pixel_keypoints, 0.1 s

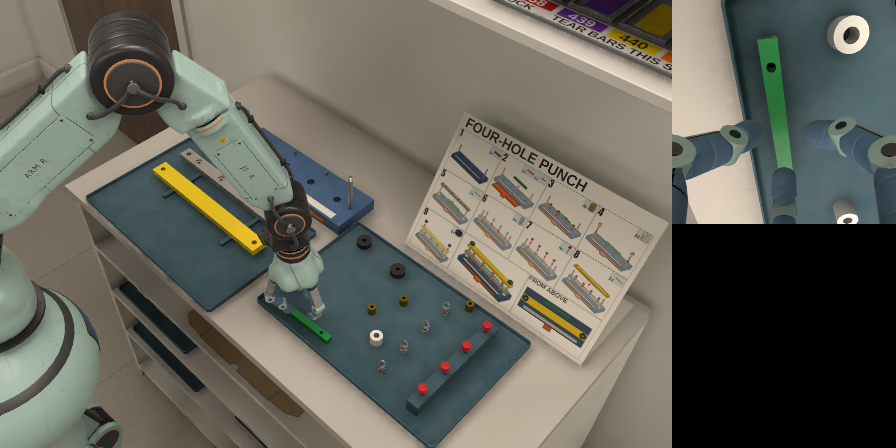R -63 148 1331, 6 68 73, 98 -18 9, 34, tips 0 -25 147, 22 13 147, -22 13 147. Base. Camera 1125, 0 -69 -73

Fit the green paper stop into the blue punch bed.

R459555500453623499478612502t500500500i500500500m500500500
